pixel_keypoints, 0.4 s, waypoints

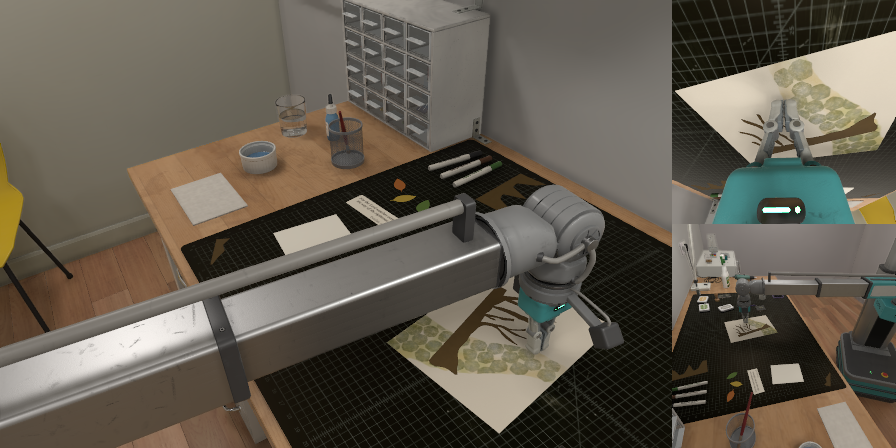R 266 157 728, 8 81 58, -88 33 -33, 1. Camera 589, -8 -81 -58

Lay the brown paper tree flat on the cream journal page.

R712573500710667505687685496
